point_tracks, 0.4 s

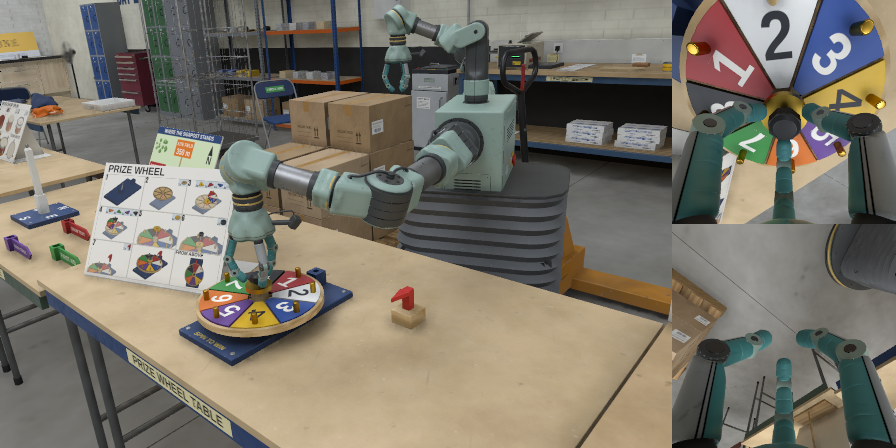R 230 -500 2071, 6 94 35, -52 33 -79, 30, tips 0 -23 147, 20 12 147, -20 12 147. L -163 106 1171, 7 93 35, 44 29 -85, 42, tips 0 30 146, 25 -14 146, -25 -14 146. Base. Camera 1404, -6 -93 -35
0: (397.1, 52.4, 2.029)
1: (400.8, 85.6, 2.091)
2: (394.9, 87.4, 2.051)
3: (0.000, -0.023, 0.147)
4: (0.020, 0.012, 0.147)
5: (-0.020, 0.012, 0.147)
10: (249.5, 220.1, 1.129)
11: (261.3, 280.0, 1.145)
12: (251.7, 268.9, 1.198)
13: (0.000, 0.030, 0.146)
14: (0.025, -0.014, 0.146)
15: (-0.025, -0.014, 0.146)
base: (0.000, 0.000, 0.000)

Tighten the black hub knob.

0: (397.1, 52.4, 2.030)
1: (400.8, 85.6, 2.091)
2: (394.8, 87.4, 2.051)
4: (0.020, 0.011, 0.147)
5: (-0.020, 0.011, 0.147)
10: (250.1, 220.5, 1.128)
11: (260.3, 279.5, 1.148)
12: (253.8, 270.1, 1.193)
13: (0.000, 0.023, 0.146)
14: (0.019, -0.011, 0.146)
15: (-0.020, -0.011, 0.146)
